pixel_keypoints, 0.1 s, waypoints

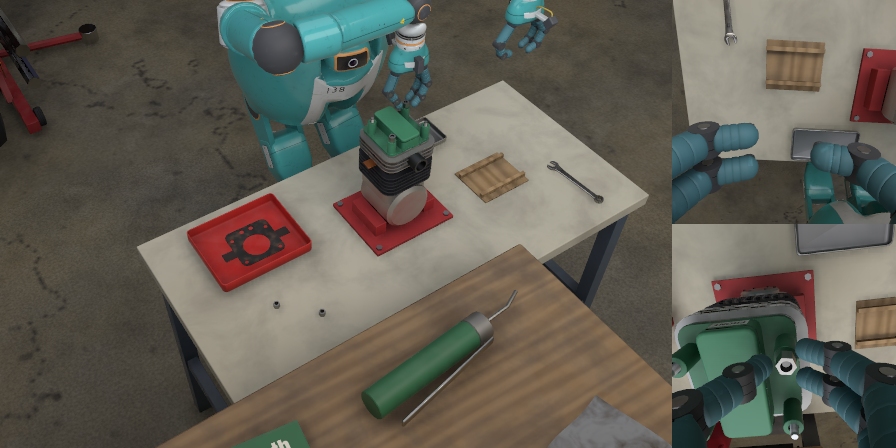R 150 -267 1669, 1 67 74, 87 -37 33, 16, tips 0 -17 146, 12 16 146, -12 16 146. L 395 -374 1692, 1 67 74, -84 41 -36, 32, tips 0 25 129, 12 -24 130, -12 -24 130. Base. Camera 1374, -1 -66 -75

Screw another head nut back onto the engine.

R571246500568324495569305505t500501500i500500500m500500500 L687173501668251500688238501t500500500i500499500m500500500 B500500500
